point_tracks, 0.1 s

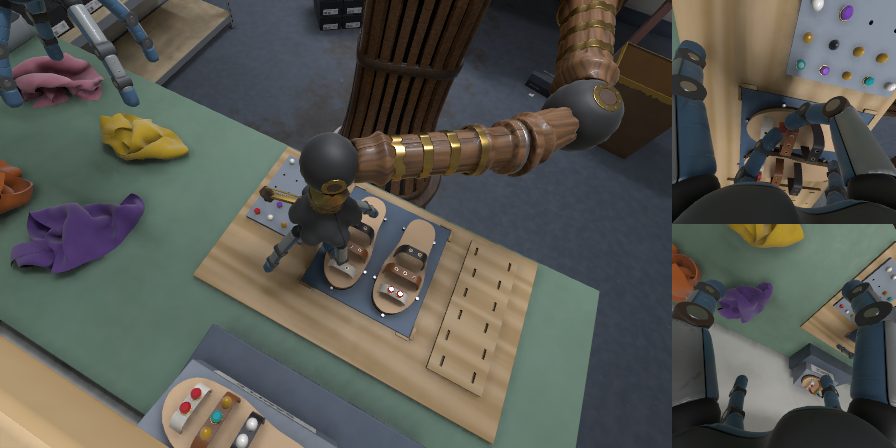R -402 -248 520, -8 65 75, 81 48 -33, 195, tips 0 -110 179, 109 0 179, 0 109 179, -109 0 179. L -26 34 694, -6 41 91, -50 -80 33, 12, tips 0 15 162, 129 0 170, 0 -16 162, -129 0 170. Camera 743, 6 -42 -91
0: (43.2, -19.6, 0.430)
1: (53.4, 50.3, 0.556)
2: (127.3, 93.9, 0.485)
3: (0.000, -0.110, 0.179)
4: (0.109, 0.000, 0.179)
5: (0.000, 0.109, 0.179)
6: (-0.109, 0.000, 0.179)
10: (324.5, 214.3, 0.585)
11: (319.3, 232.5, 0.699)
12: (326.4, 244.4, 0.689)
13: (0.000, 0.015, 0.162)
14: (0.129, 0.000, 0.170)
15: (0.000, -0.016, 0.162)
16: (-0.129, 0.000, 0.170)

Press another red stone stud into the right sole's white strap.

0: (43.1, -19.6, 0.430)
1: (53.4, 50.3, 0.556)
2: (127.3, 93.9, 0.485)
10: (337.2, 230.2, 0.573)
11: (330.2, 246.8, 0.687)
12: (337.0, 258.0, 0.677)
13: (0.000, 0.014, 0.161)
14: (0.130, 0.000, 0.170)
15: (0.000, -0.014, 0.161)
